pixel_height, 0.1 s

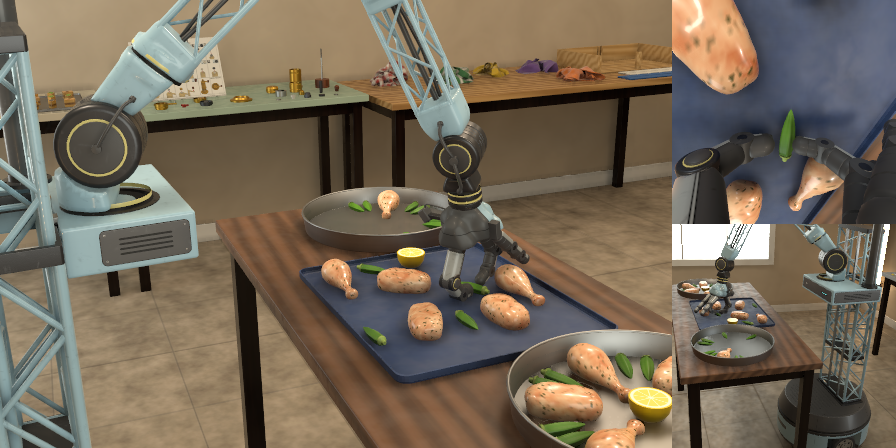R 237 592 1397, 13 98 14, 68 -19 71, 21, tips 0 -24 158, 30 124 157, 0 20 160, -30 122 159. Base. Camera 604, -1 31 95, 100 3 0

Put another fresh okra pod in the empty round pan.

R472288012500500500499t500500500i500500500m500499500r500504497 B500500500
